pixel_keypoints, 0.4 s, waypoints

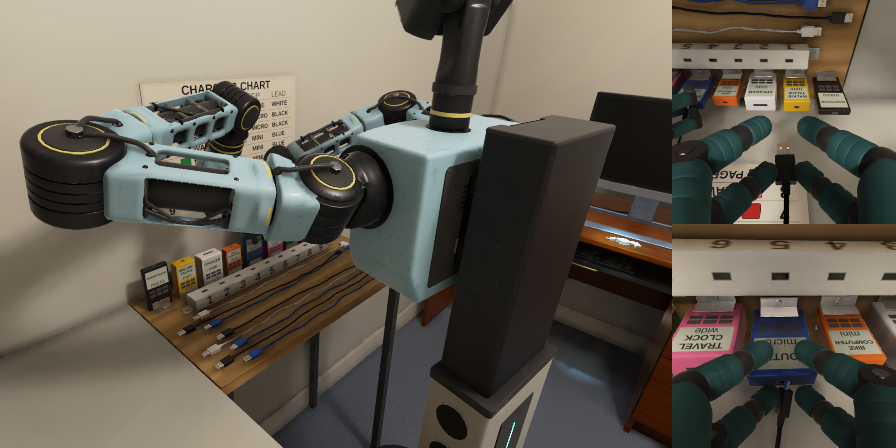R -206 25 1066, -38 72 58, -63 25 -73, 13, tips 19 -15 131, 19 15 131, -19 16 130, -19 -11 132. L -247 -39 826, -35 70 62, -66 29 -69, 17, tips 19 17 131, 19 -16 131, -19 -12 130, -19 15 131. Base. Camera 579, 5 -91 -42

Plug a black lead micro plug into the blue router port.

R432461500424512498416516503t500500500i500500500m500492501r500491498 L386397501370473503382467498t500499499i500500499m500512494r500487495 B500500500
